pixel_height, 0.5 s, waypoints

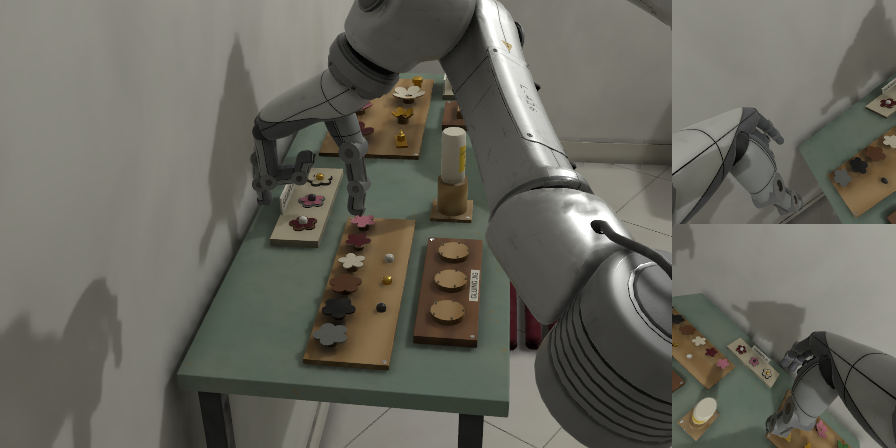R 99 397 1193, 0 100 1, -100 0 -1, 76, tips 11 5 134, 25 97 135, 6 97 135, -11 97 131. L -45 410 755, 1 100 2, 97 -1 -25, 54, tips 11 -2 134, 17 -98 136, 7 -47 81, -11 -44 72. Camera 645, -2 51 86, 100 5 0

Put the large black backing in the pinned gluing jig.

R449104170499477500477t502510500i500488500m500488500r500487500 L324249131505519498475t504483489i500517488m500500500r500500500
